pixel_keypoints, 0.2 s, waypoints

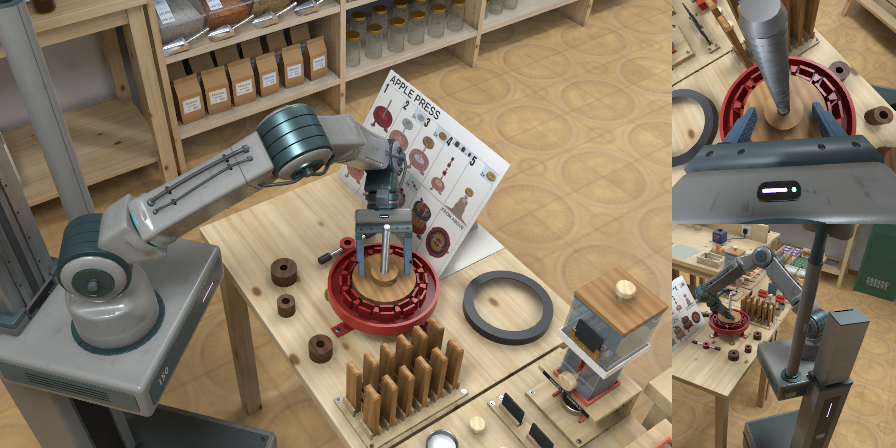R 97 90 1394, 2 100 4, -100 3 -2, 80. Base. Camera 1936, 0 -72 -70

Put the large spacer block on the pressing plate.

R546465499 B500500500
